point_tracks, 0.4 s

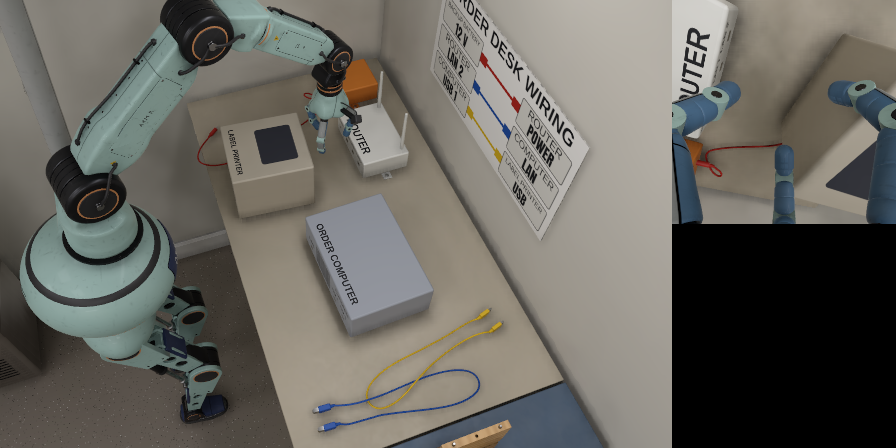R -21 -223 1546, -4 59 80, -96 19 -19, 71, tips 0 -48 147, 42 24 147, -29 17 136. Base. Camera 1308, 1 -56 -83
0: (328.1, 97.4, 1.449)
1: (344.0, 130.9, 1.554)
2: (308.9, 136.7, 1.537)
3: (0.000, -0.048, 0.147)
4: (0.042, 0.024, 0.147)
5: (-0.029, 0.017, 0.136)
base: (0.000, 0.000, 0.000)

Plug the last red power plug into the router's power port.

0: (289.4, 68.7, 1.405)
1: (323.5, 100.6, 1.484)
2: (301.5, 113.6, 1.490)
3: (0.000, -0.031, 0.133)
4: (0.024, 0.014, 0.133)
5: (-0.021, 0.012, 0.133)
